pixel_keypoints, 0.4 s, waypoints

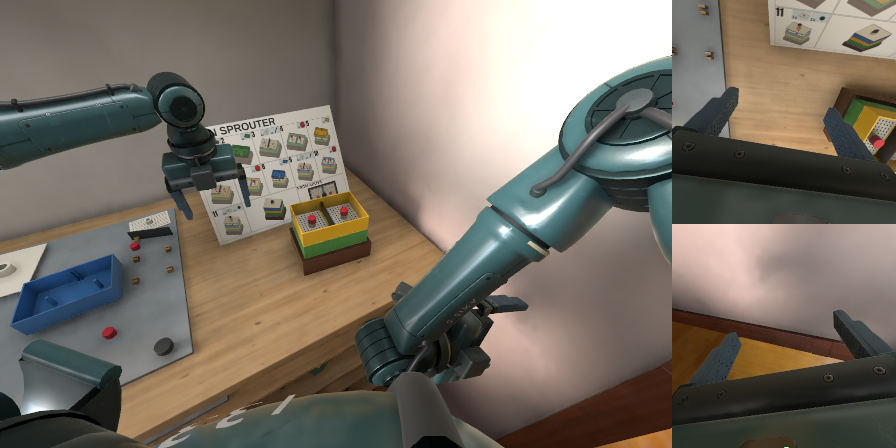R 249 171 401, 91 8 40, 24 -90 -37, 110. L -238 -36 525, -4 68 73, 93 -25 28, 101. Base. Camera 488, 0 -74 -67

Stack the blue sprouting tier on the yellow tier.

R601675500 L270447443341501469269528452 B500500500
